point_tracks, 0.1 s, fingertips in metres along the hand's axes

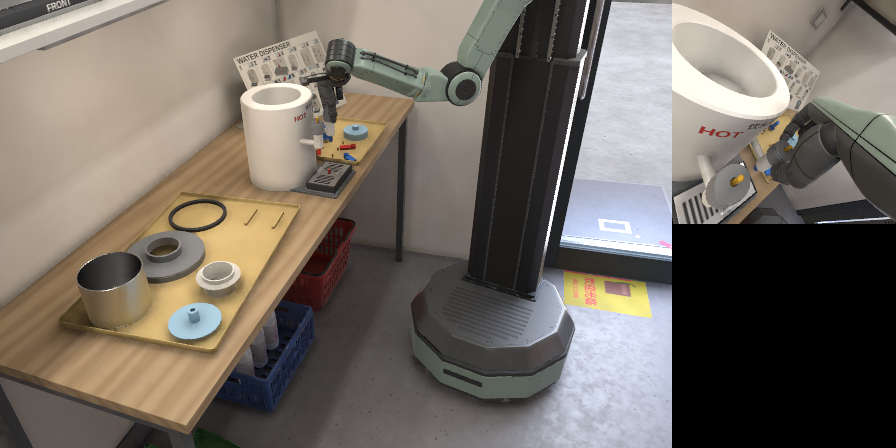R -18 -328 1719, 8 74 67, -22 -64 73, 24, tips 17 26 148, 24 85 150, 8 54 84, -13 50 75. Base. Camera 1683, -4 -83 -55
0: (325.2, 74.1, 1.639)
1: (330.4, 115.0, 1.703)
2: (327.1, 107.5, 1.736)
3 thumb: (0.017, 0.026, 0.148)
4 index: (0.024, 0.085, 0.150)
5 middle: (0.008, 0.054, 0.084)
6 ring: (-0.013, 0.050, 0.075)
base: (0.000, 0.000, 0.000)

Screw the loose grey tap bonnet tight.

0: (325.4, 74.0, 1.639)
1: (330.1, 114.1, 1.707)
2: (327.7, 108.4, 1.731)
3 thumb: (-0.002, 0.035, 0.148)
4 index: (0.041, 0.077, 0.150)
